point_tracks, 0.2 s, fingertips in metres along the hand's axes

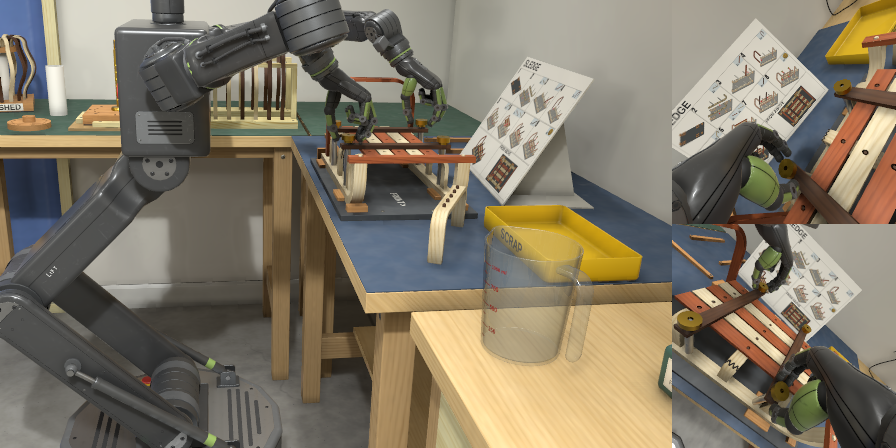R 24 -179 1411, -4 94 33, 97 -5 25, 33, tips 15 23 124, 24 71 125, 6 71 125, -10 40 65, -22 40 58. L 194 -239 1599, -4 94 34, -96 -12 23, 33, tips 15 -23 124, 24 -71 125, 6 -71 125, -10 -40 65, -21 -39 59. Base. Camera 1264, 4 -94 -33
0: (349.5, 73.3, 1.372)
1: (334.1, 134.0, 1.405)
2: (359.3, 133.6, 1.418)
3 thumb: (0.015, 0.023, 0.124)
4 index: (0.024, 0.071, 0.125)
5 middle: (0.006, 0.071, 0.125)
6 ring: (-0.010, 0.040, 0.065)
7 little: (-0.022, 0.040, 0.058)
10: (424.2, 64.6, 1.559)
11: (408.6, 117.2, 1.606)
12: (431.6, 119.2, 1.593)
13 thumb: (0.015, -0.023, 0.124)
14 index: (0.024, -0.071, 0.125)
15 middle: (0.006, -0.071, 0.125)
16 ring: (-0.010, -0.040, 0.065)
17 little: (-0.021, -0.039, 0.059)
base: (0.000, 0.000, 0.000)

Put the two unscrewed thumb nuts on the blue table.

0: (349.9, 73.3, 1.374)
1: (333.9, 132.8, 1.416)
2: (359.9, 134.6, 1.410)
5 middle: (0.006, 0.070, 0.125)
6 ring: (-0.010, 0.040, 0.066)
7 little: (-0.021, 0.040, 0.059)
10: (424.7, 65.2, 1.561)
11: (410.4, 117.0, 1.616)
12: (430.4, 120.4, 1.586)
13 thumb: (0.015, -0.024, 0.124)
17 little: (-0.021, -0.039, 0.060)
